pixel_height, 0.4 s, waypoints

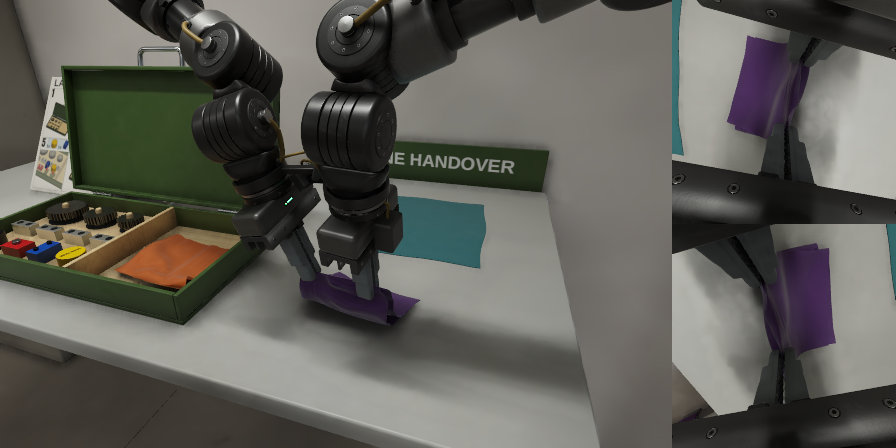R 33 294 446, 10 98 19, 49 -22 84, 5. L -43 296 490, 35 94 4, -49 22 -85, 3. Base. Camera 367, -1 42 91, 100 2 0

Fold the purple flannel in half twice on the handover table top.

R359309050500500500502 L300290049501500500497 B500500500
